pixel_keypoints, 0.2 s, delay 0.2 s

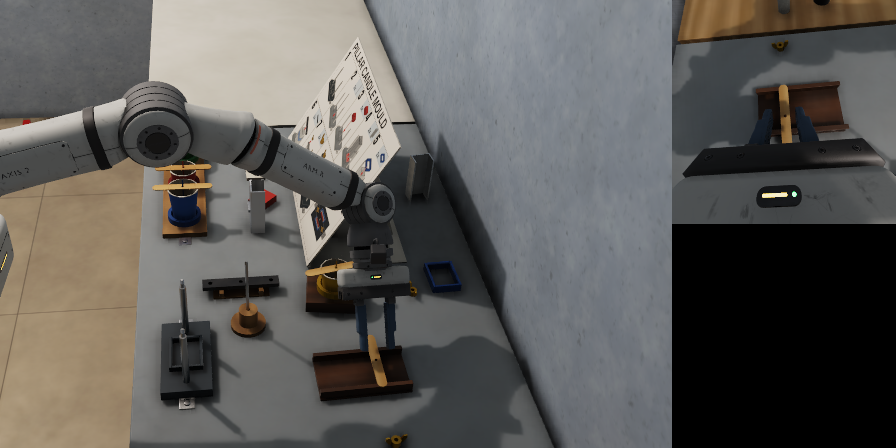R 67 192 1327, 6 100 -2, -98 6 -17, 32. Base. Camera 1821, 6 -78 -62

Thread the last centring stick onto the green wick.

R534580505552688505525692506 B500500500
